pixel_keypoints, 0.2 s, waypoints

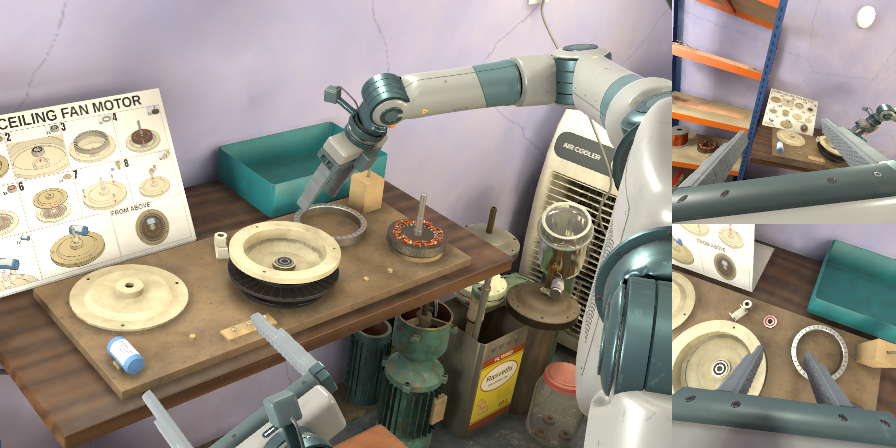R -32 -53 1700, -45 60 66, 62 -32 72, 70. L -134 150 969, -54 -39 75, 78 -56 28, 128. Base. Camera 920, 10 -87 -48

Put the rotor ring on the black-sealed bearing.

R520379533477449537511431532 L428801500429647500316772500
